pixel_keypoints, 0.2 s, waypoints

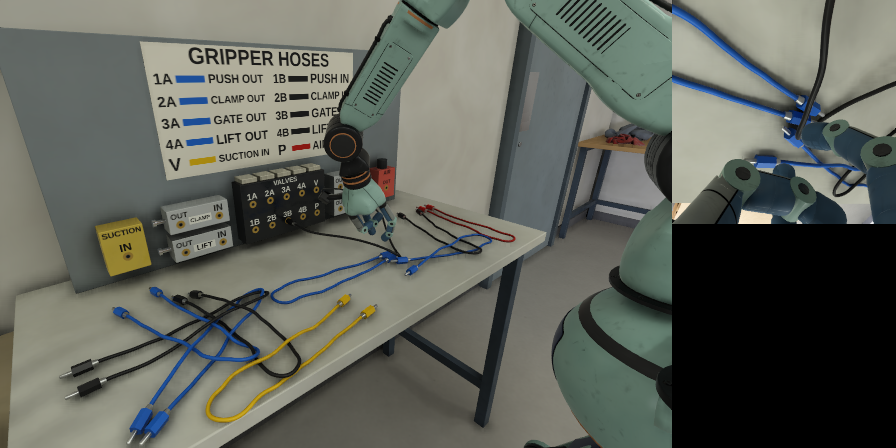R 89 27 813, 29 76 58, 72 -57 40, 33, tips 0 28 103, 20 12 147, -19 11 147. Base. Camera 413, -1 -93 -37

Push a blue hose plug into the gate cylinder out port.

R525468503529546485547524493t500500500i500500500m500500500 B500500500
